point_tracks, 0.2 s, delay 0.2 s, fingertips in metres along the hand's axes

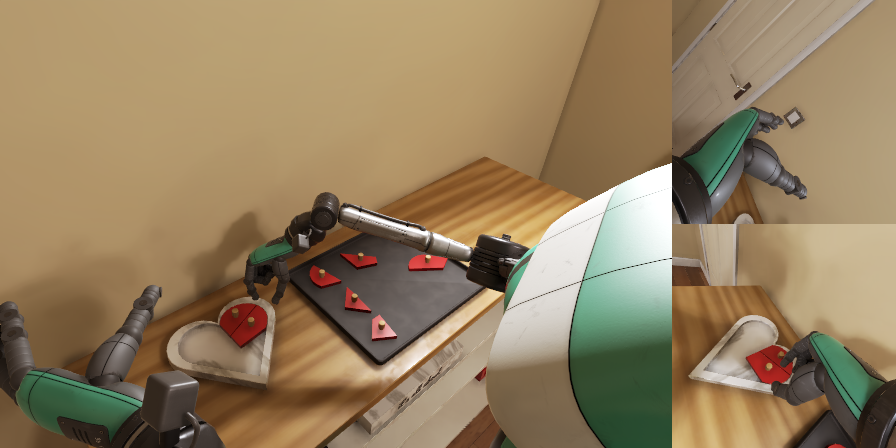R -142 145 895, -9 92 38, -98 -15 14, 14, tips 15 27 125, 15 68 125, 6 43 74, -10 40 66, -22 39 59. L -231 76 406, -29 -60 74, 95 -12 27, 96, tips 15 12 123, 21 -106 124, 4 -106 125, -13 -107 122, -28 -104 102. Base. Camera 748, 3 -80 -60
0: (266.3, 241.0, 0.849)
1: (272.8, 296.4, 0.893)
2: (256.6, 293.5, 0.897)
3 thumb: (0.015, 0.027, 0.125)
4 index: (0.015, 0.068, 0.125)
5 middle: (0.006, 0.043, 0.074)
6 ring: (-0.010, 0.040, 0.066)
7 little: (-0.022, 0.039, 0.059)
10: (59.5, 430.8, 0.317)
11: (149.9, 295.7, 0.422)
12: (8.7, 317.4, 0.390)
13 thumb: (0.015, 0.012, 0.123)
14 index: (0.021, -0.106, 0.124)
15 middle: (0.004, -0.106, 0.125)
16 ring: (-0.013, -0.107, 0.122)
17 little: (-0.028, -0.104, 0.102)
base: (0.000, 0.000, 0.000)

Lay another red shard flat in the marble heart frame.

0: (280.8, 238.1, 0.845)
1: (291.2, 288.6, 0.904)
2: (274.3, 289.1, 0.901)
3 thumb: (0.015, 0.026, 0.124)
7 little: (-0.021, 0.039, 0.059)
10: (59.4, 430.9, 0.317)
11: (149.8, 295.7, 0.422)
12: (8.5, 317.5, 0.390)
